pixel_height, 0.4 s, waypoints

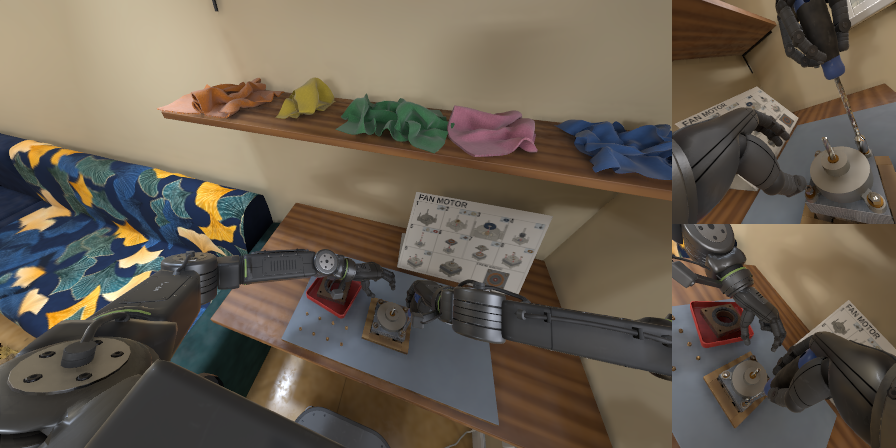R 181 512 226, -10 99 -6, -1 6 100, 17, tips 12 23 104, 20 50 105, 5 56 105, -9 36 47, -18 35 43. L 134 601 320, 48 85 -19, -86 43 -25, 49, tips 13 -8 104, 20 -70 106, 5 -70 105, -8 -34 55, -18 -33 50. Base. Camera 754, 0 71 70, 100 0 0

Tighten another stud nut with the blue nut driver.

R414307249500481500485t502522492i499493497m499485494r500500500l500500500 L381289152499499500501t500500500i500500500m500500500r500500500l500500500 B500500500
